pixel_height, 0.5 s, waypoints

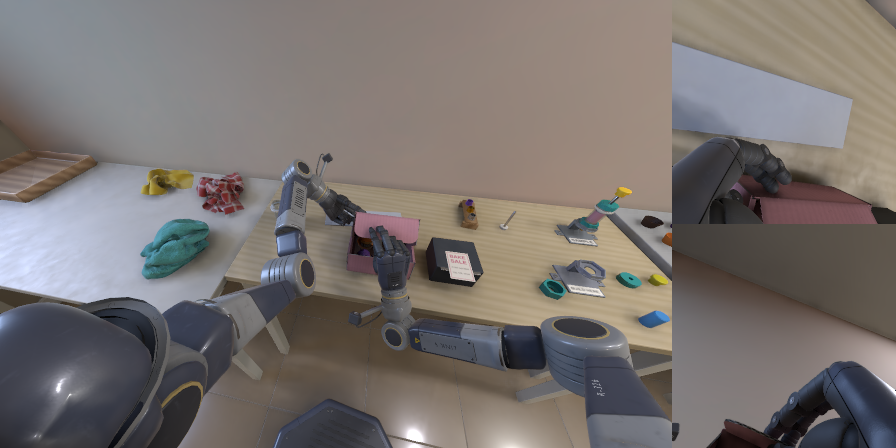R 97 408 382, -17 -15 97, -3 -99 -16, 0, tips 15 41 124, 23 52 126, 6 54 125, -10 40 57, -21 40 52. L 82 480 522, 85 19 -48, -9 -86 -50, 67, tips 15 -6 124, 24 -87 125, 7 -88 125, -10 -40 66, -21 -39 60. Base. Camera 579, 0 70 71, 100 0 0

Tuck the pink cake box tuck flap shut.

R374233166503500499500t501515495i498491497m500495498r500502499l500500500 L361216098499500500498t500499500i500500500m499502500r500500500l500500500 B499500500
